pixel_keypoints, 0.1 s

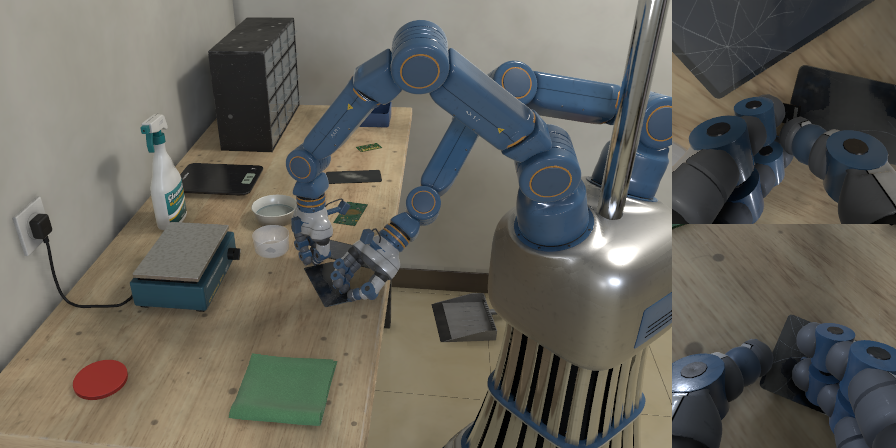R 28 124 1282, -67 73 -9, -61 -48 63, 13, tips 0 -19 116, 15 17 118, -13 17 117. L -47 65 1384, 3 87 49, 57 38 -73, 0, tips 0 9 114, 16 -9 120, -15 -4 117. Camera 784, -3 -86 -51

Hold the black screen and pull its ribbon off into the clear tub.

R553527502519603501507587504t500500500i500500500m488503501 L474461496t500496497i499506497m500501500
